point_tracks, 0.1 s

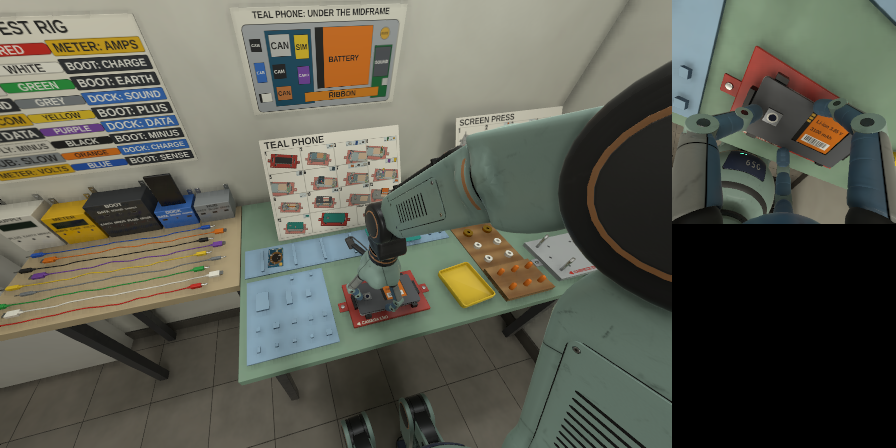R 94 170 612, -1 70 71, 97 -17 18, 70, tips 0 -36 145, 40 23 147, -41 22 147. Base. Head -14 46. Camera 1397, 0 -70 -72
0: (379.6, 263.1, 0.526)
1: (355.5, 295.5, 0.604)
2: (389.8, 287.7, 0.620)
3: (0.000, -0.036, 0.145)
4: (0.040, 0.023, 0.147)
5: (-0.041, 0.022, 0.147)
base: (0.000, 0.000, 0.000)
head: (-0.248, 0.798)

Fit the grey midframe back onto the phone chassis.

0: (379.6, 265.3, 0.533)
1: (358.4, 296.6, 0.611)
2: (386.1, 290.3, 0.625)
3: (0.000, -0.032, 0.144)
4: (0.022, 0.013, 0.143)
5: (-0.021, 0.012, 0.143)
head: (-0.249, 0.798)
